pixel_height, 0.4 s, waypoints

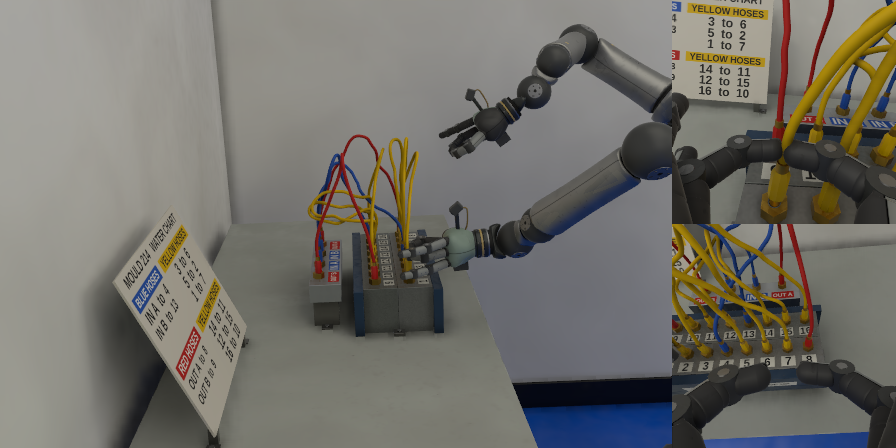R 245 414 1841, -82 57 1, 1 0 100, 17, tips 0 -18 129, 23 101 131, 0 16 131, -23 98 133. L 111 559 1582, -100 7 2, 2 0 100, 0, tips 0 9 127, 23 -78 145, 0 -8 130, -23 -78 145. Base. Camera 726, -2 30 95, 100 5 0

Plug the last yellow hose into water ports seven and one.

R449153311500500500501t500500500i500502498m500500500r500505495 L403254161500500500500t500485490i500500500m500526479r500500500 B500500500
